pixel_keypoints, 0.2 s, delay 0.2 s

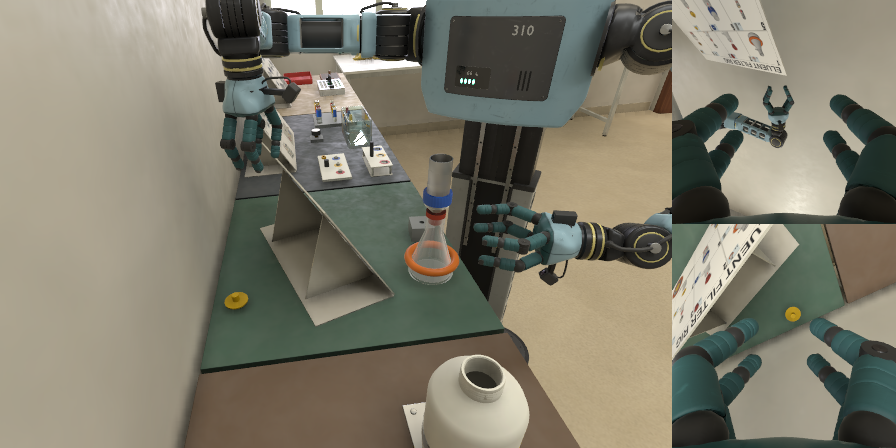R -137 -118 672, 4 84 55, -34 53 -78, 42, tips 19 -29 131, 19 29 131, -19 30 131, -19 -29 131. L 247 17 637, -98 -7 20, -21 54 -82, 76, tips 19 46 131, 19 -46 131, -19 -47 131, -19 46 131. Base. Camera 613, -6 -84 -54

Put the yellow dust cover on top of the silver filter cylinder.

R381370585393455559388466597t500510497i500486497m500485497r500515497 L727522500651541497645489503t500500500i500500500m500500500r500500500 B500500500
